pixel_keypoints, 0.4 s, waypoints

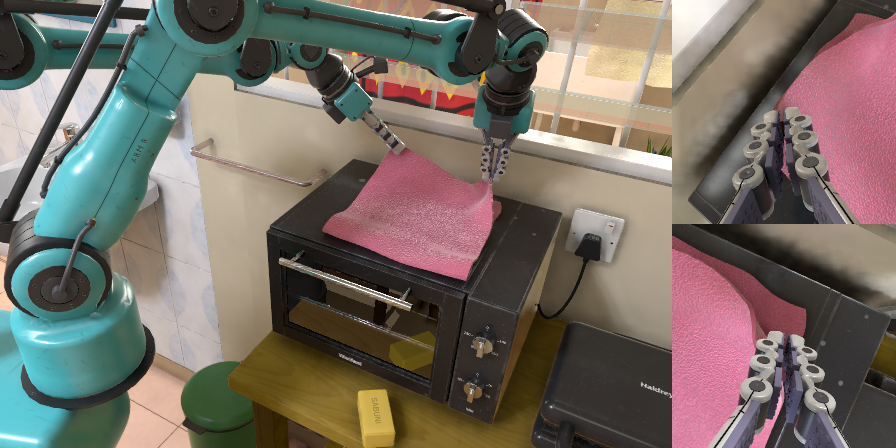R 270 -92 959, 10 62 78, 95 18 -26, 3. L 110 -152 1049, 65 53 55, 26 52 -81, 3. Camera 784, 1 -84 -54

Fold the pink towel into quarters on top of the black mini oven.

R662362538650436534659438534 L525338536565399538562394533
